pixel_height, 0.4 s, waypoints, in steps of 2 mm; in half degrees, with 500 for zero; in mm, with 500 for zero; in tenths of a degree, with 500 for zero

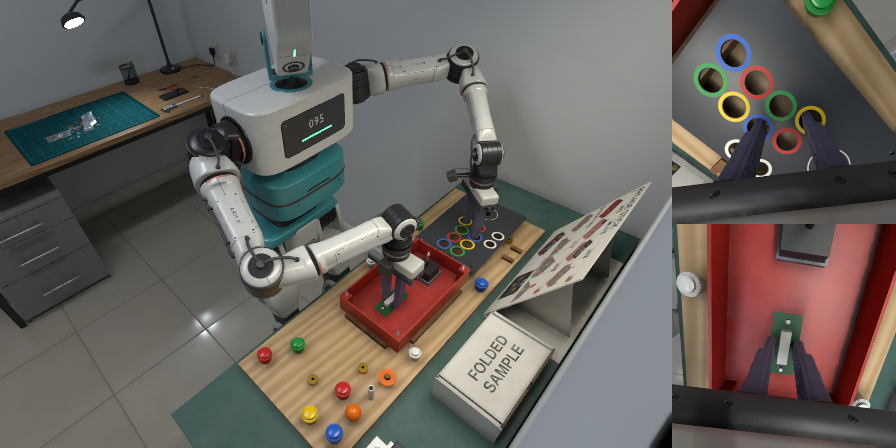R 109 838 646, 0 100 0, 71 0 -71, 26. L 368 839 897, 0 100 0, -15 0 99, 51. Base. Camera 1681, -3 67 74, 100 4 0

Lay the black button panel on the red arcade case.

R391294427500500500500 L472215445500500500490 B500500500
